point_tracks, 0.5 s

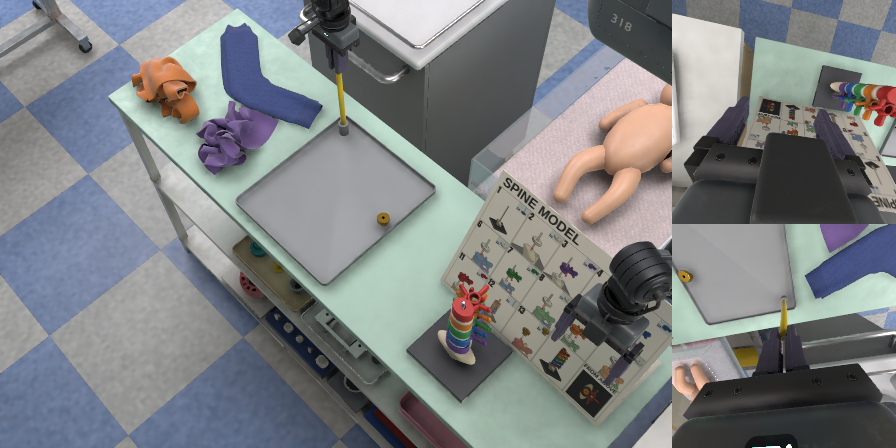R 4 -342 1686, 6 52 85, -67 -61 42, 11. L 400 208 1262, -15 67 73, -68 -60 42, 94. Base. Camera 1504, -7 -52 -85
0: (333.3, 21.7, 1.584)
1: (341.7, 66.9, 1.679)
2: (332.1, 59.4, 1.692)
10: (615.6, 308.3, 1.174)
11: (556.6, 329.2, 1.285)
12: (614.4, 377.1, 1.238)
base: (0.000, 0.000, 0.000)

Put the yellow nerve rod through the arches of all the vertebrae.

0: (332.4, 8.8, 1.520)
1: (340.4, 55.9, 1.616)
2: (332.0, 49.5, 1.627)
10: (615.6, 308.1, 1.174)
11: (556.6, 329.0, 1.285)
12: (614.4, 376.9, 1.238)
